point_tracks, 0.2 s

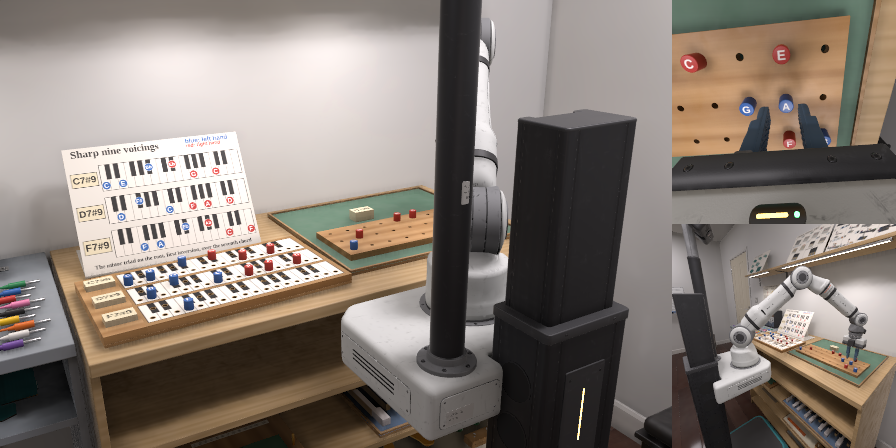R 319 -62 1732, 2 95 32, 88 -16 44, 31. Base. Camera 586, -2 -94 -33
0: (457.3, 155.1, 1.694)
1: (447.5, 200.9, 1.720)
2: (463.0, 198.1, 1.743)
base: (0.000, 0.000, 0.000)

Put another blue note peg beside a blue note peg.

0: (457.5, 157.2, 1.696)
1: (447.9, 202.8, 1.723)
2: (463.3, 199.9, 1.746)
base: (0.000, 0.000, -0.001)
